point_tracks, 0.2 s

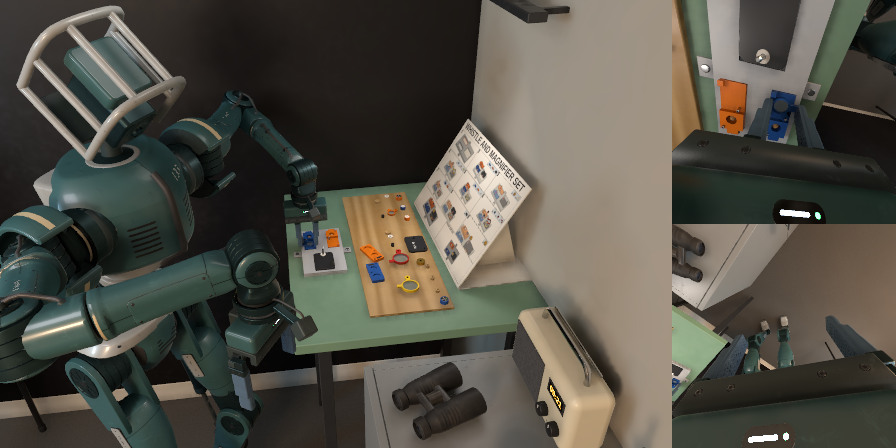R -100 221 861, 4 84 54, -43 50 -75, 110. L -76 45 1570, 4 84 54, -99 9 -7, 32. Base. Camera 904, -4 -84 -54
0: (259.1, 309.5, 0.797)
1: (289.5, 342.2, 0.910)
2: (244.4, 402.5, 0.812)
10: (303.8, 201.6, 1.505)
11: (297.5, 240.5, 1.568)
12: (316.5, 238.7, 1.571)
base: (0.000, 0.000, 0.000)

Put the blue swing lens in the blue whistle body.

0: (259.4, 309.5, 0.797)
1: (289.6, 342.2, 0.910)
2: (244.6, 402.5, 0.813)
10: (303.7, 201.9, 1.506)
11: (298.1, 240.7, 1.569)
12: (315.8, 239.0, 1.572)
